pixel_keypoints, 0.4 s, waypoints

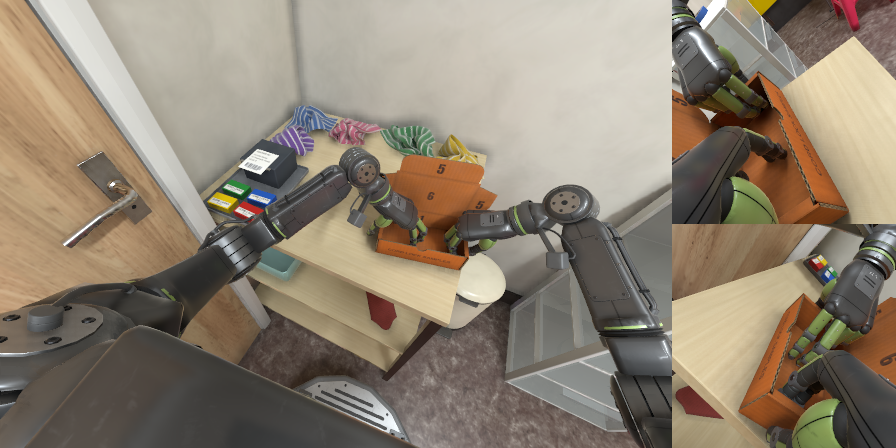R 290 65 609, -4 57 82, -95 -27 14, 6, tips 15 34 125, 22 55 124, 6 55 124, -10 44 54, -22 42 50. L 142 32 639, 0 55 84, -97 -21 14, 96, tips 15 10 123, 23 -99 126, 6 -104 125, -10 -40 66, -21 -39 59. Base. Camera 1335, 0 -63 -78

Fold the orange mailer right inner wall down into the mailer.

R644495513623543506614539505t502514495i500498499m500497499r500500501l500500500 L568475503534511497577526507t500496501i502502499m500505500r500500500l499500500 B500500500
